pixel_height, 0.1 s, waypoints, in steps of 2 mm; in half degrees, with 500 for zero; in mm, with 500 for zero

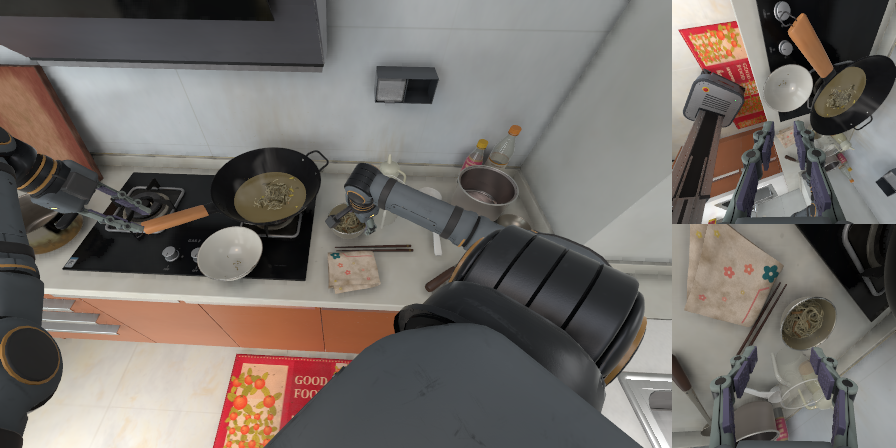R 70 612 500, 5 93 35, -54 -27 80, 70. L -406 439 364, 36 91 21, 14 -28 95, 26. Camera 1571, 0 79 62, 100 0 0

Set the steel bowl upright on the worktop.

done
